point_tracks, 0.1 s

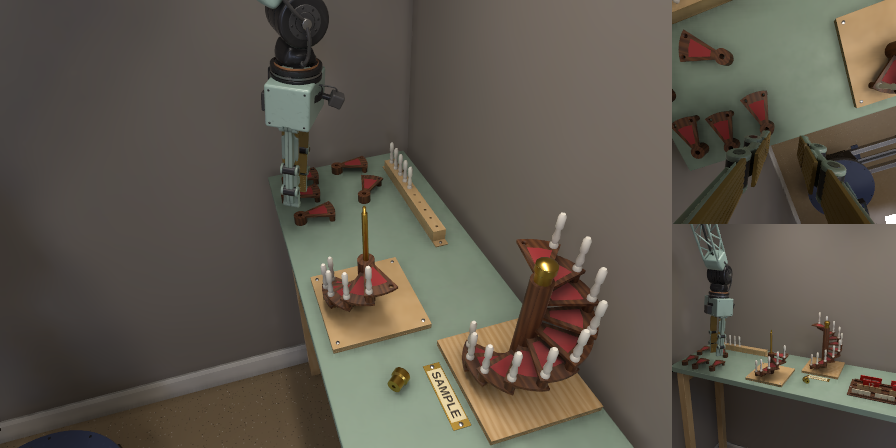R -83 -74 947, -6 77 64, -20 61 -76, 44. Base. Camera 652, -7 -77 -63
0: (294.9, 135.3, 0.870)
1: (298.7, 178.7, 0.971)
2: (290.3, 195.9, 0.922)
base: (0.000, 0.000, 0.000)

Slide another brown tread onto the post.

0: (294.1, 141.2, 0.915)
1: (296.1, 181.8, 1.016)
2: (290.3, 198.8, 0.967)
